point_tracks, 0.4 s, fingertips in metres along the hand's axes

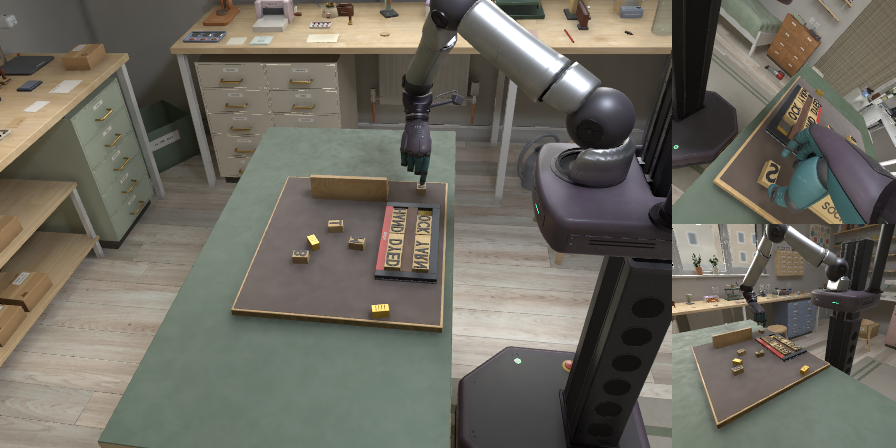R 225 -130 1480, 7 79 62, -10 62 -78, 27, tips 15 18 124, 15 76 125, 7 43 74, -10 41 65, -21 39 59. Base. Camera 901, -7 -78 -62
0: (422.3, 132.6, 1.406)
1: (420.9, 168.4, 1.498)
2: (421.2, 178.2, 1.462)
3 thumb: (0.015, 0.018, 0.124)
4 index: (0.015, 0.076, 0.125)
5 middle: (0.007, 0.043, 0.074)
6 ring: (-0.010, 0.041, 0.065)
7 little: (-0.021, 0.039, 0.059)
base: (0.000, 0.000, 0.000)

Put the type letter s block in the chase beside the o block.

0: (422.3, 134.7, 1.411)
1: (420.7, 170.2, 1.503)
2: (421.2, 180.0, 1.466)
6 ring: (-0.010, 0.041, 0.066)
